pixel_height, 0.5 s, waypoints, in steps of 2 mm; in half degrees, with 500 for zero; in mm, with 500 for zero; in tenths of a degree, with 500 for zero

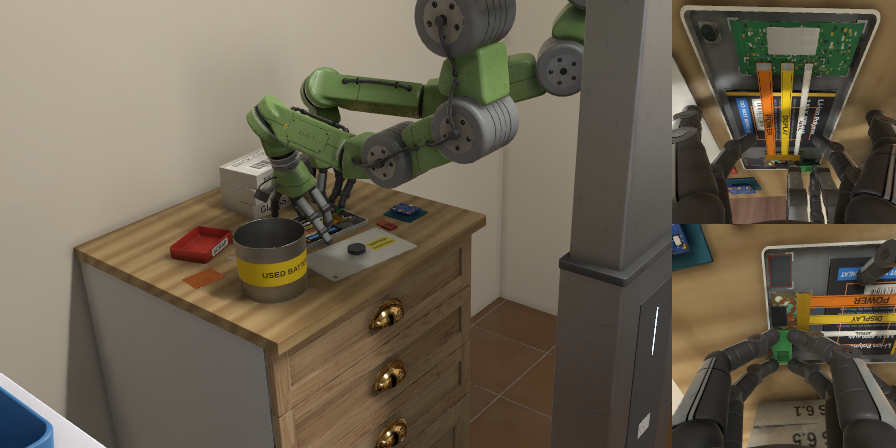R -50 707 1667, 2 100 2, -77 3 -64, 7, tips 19 -11 145, 18 11 145, -18 11 145, -18 -14 146. L -100 715 1581, 20 96 18, -64 -1 77, 126, tips 19 90 138, 18 -90 139, -18 -39 147, -18 42 148. Base. Camera 1628, -2 41 91, 100 6 0

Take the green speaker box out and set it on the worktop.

R330195468500500499493t500537472i500450453m500450453r500553451 L309232446498500502500i500500500m500509502r500502501 B500500500
